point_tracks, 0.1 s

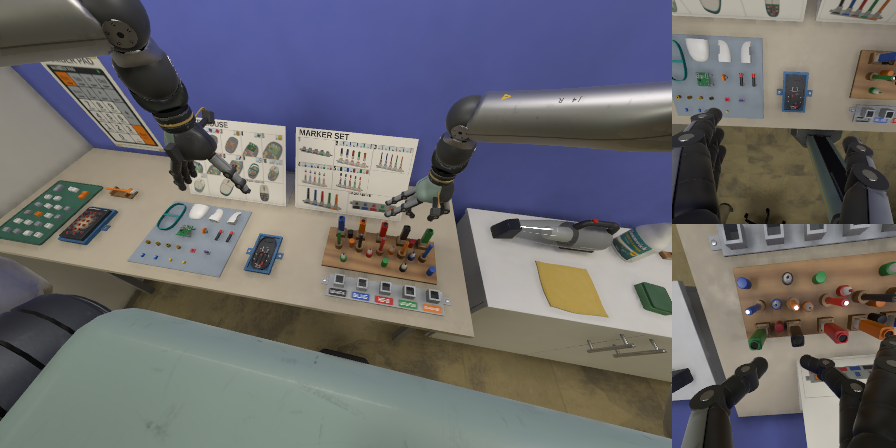R 254 -25 663, 0 59 81, -98 -15 12, 35, tips 0 -27 145, 23 101 131, 0 25 146, -23 101 131. L -287 -97 530, 0 58 81, 98 17 -12, 126, tips 0 76 145, 23 -74 147, 0 -74 147, -23 -74 147. Base. Camera 703, 0 -58 -81
0: (435.3, 185.1, 0.566)
1: (430.2, 215.9, 0.660)
2: (411.3, 213.1, 0.666)
3: (0.000, -0.027, 0.145)
4: (0.023, 0.101, 0.131)
5: (0.000, 0.025, 0.146)
6: (-0.023, 0.101, 0.131)
10: (186.6, 136.6, 0.432)
11: (242.4, 186.7, 0.521)
12: (186.0, 177.4, 0.538)
13: (0.000, 0.076, 0.145)
14: (0.023, -0.074, 0.147)
15: (0.000, -0.074, 0.147)
16: (-0.023, -0.074, 0.147)
base: (0.000, 0.000, 0.000)

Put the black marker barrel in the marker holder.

0: (434.1, 187.9, 0.575)
1: (429.3, 217.7, 0.670)
2: (410.5, 214.9, 0.676)
4: (0.023, 0.103, 0.129)
5: (0.000, 0.026, 0.146)
6: (-0.023, 0.103, 0.129)
10: (186.0, 136.6, 0.432)
11: (242.1, 186.8, 0.521)
12: (185.6, 177.5, 0.538)
